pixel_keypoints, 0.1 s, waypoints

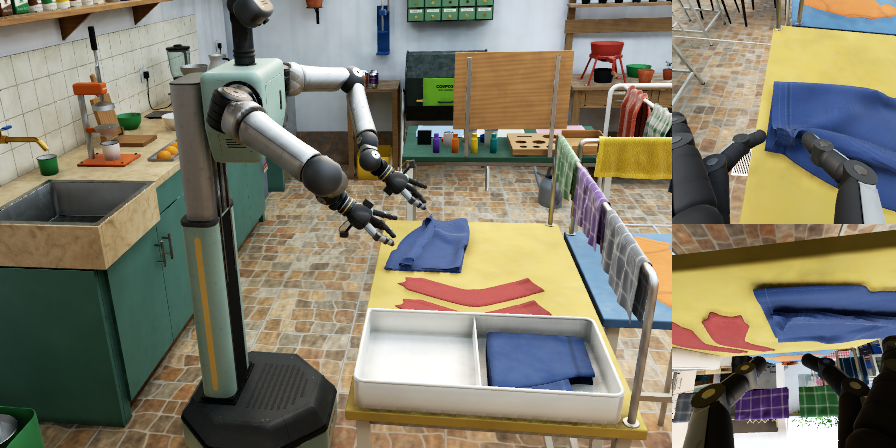R 163 41 1946, 81 58 9, 17 -37 91, 40, tips 0 -30 145, 23 102 129, 0 28 147, -23 103 129. L 298 -74 2238, 78 62 12, -16 38 -91, 40, tips 0 30 145, 23 -103 129, 0 -28 146, -23 -100 131. Base. Camera 869, -4 -93 -37

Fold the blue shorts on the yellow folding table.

R519469491547516492549502496t500499500i500500500m500500500r500499500 L556423498580463498580453502t500501500i500501500m500499500r500496496 B500500500
